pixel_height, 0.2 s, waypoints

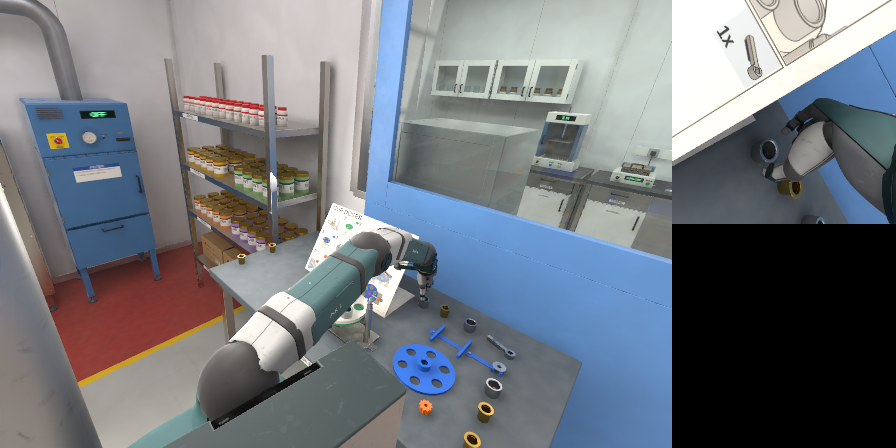R 352 670 951, 12 99 -7, 46 1 89, 36, tips 15 11 125, 15 83 126, 6 43 74. Base. Camera 729, 2 40 92, 100 -5 0

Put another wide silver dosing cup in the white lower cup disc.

R424291059500500500499t500499500i500500500m500500500
